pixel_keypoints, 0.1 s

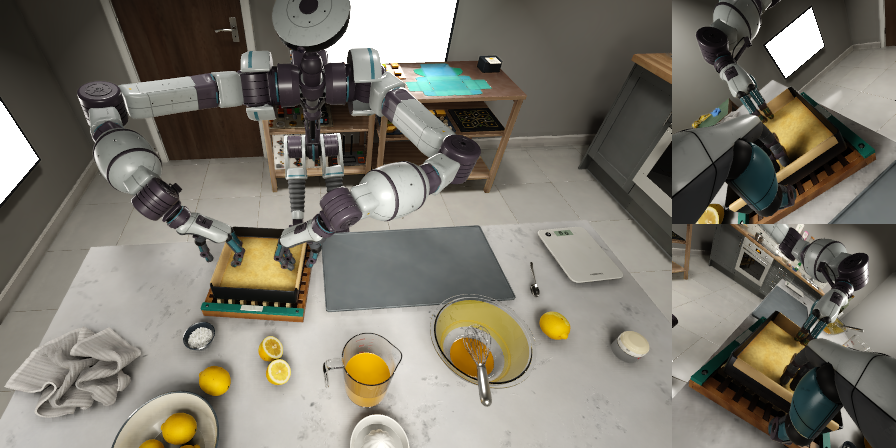R -330 96 1091, 1 75 66, 100 4 -7, 56, tips 21 20 153, 30 96 155, 6 97 155. L -102 108 1078, 0 75 66, 100 6 -6, 31, tips 21 -32 153, 30 -83 155, 6 -83 154. Base. Camera 913, 0 -72 -70

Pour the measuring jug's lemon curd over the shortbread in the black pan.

R376499494t500500500i500500500m500500500 L461506495470554496456552495t500500500i500500500m500500500 B500500500
